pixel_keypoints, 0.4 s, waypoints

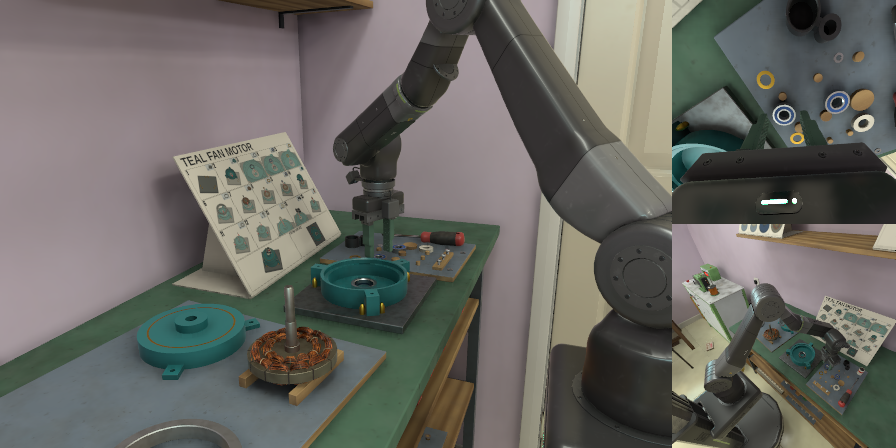R 92 53 1097, 3 96 28, 76 -21 62, 46. Base. Camera 403, -3 -96 -28

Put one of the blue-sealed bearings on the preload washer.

R541461503538544514546540491 B500500500
